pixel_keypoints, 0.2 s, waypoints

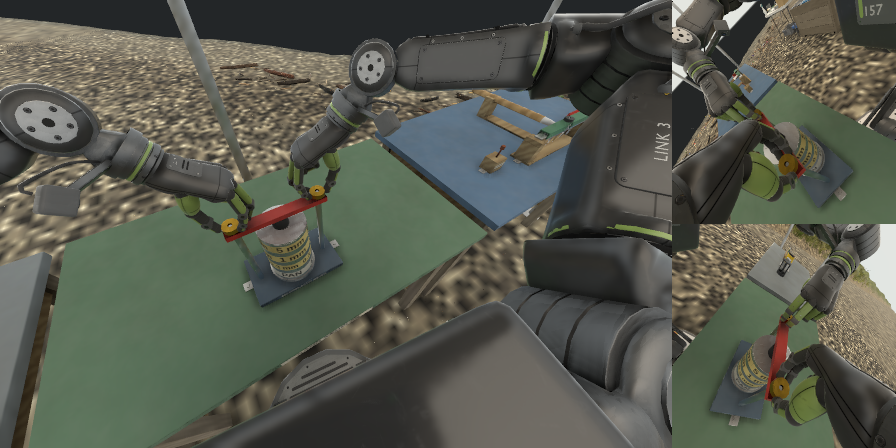R -38 -70 456, 1 62 78, -96 22 -17, 24, tips 14 28 124, 24 67 125, 6 66 124, -10 43 57, -22 41 51. L -192 1 399, 0 62 79, -96 22 -17, 24, tips 15 -28 124, 24 -66 125, 6 -67 125, -10 -43 56, -22 -42 51. Base. Head -22 52. Camera 1292, 0 -61 -79

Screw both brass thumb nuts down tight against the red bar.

R475367498488448490474448509t504524492i498490497m500491496r500501499l500500500 L359419498385498511401500489t500491498i499506498m500505498r500500500l501501500 B500500500 E501500
